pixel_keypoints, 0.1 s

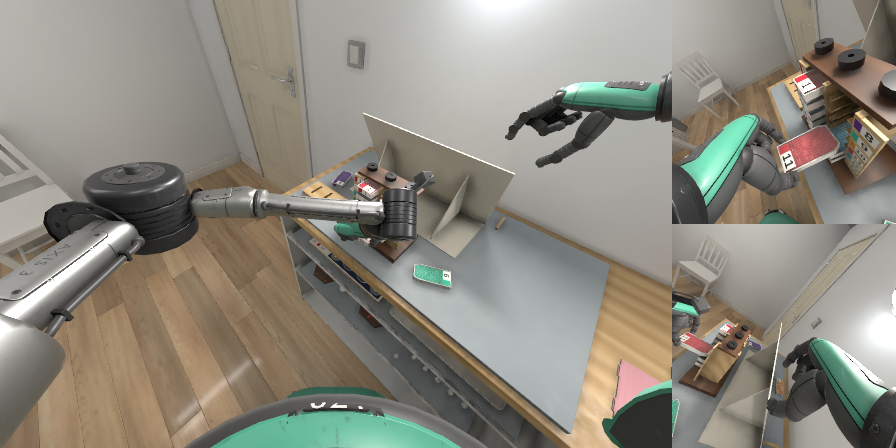R 345 -139 401, -22 43 88, -60 -77 23, 35, tips 15 12 124, 15 81 125, 7 44 74, -10 40 66, -21 39 60. L 64 28 537, 19 53 82, 70 51 -49, 27, tips 15 -17 124, 16 -75 125, 6 -45 63, -10 -42 56, -22 -41 51. Base. Head 0 45. Camera 543, 0 -68 -74

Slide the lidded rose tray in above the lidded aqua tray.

R778284500703401498677366502t500500500i500500500m500500499r500500500l500500500 L522466515532517518522507504t502479496i502521495m500501501r500500500l501501500
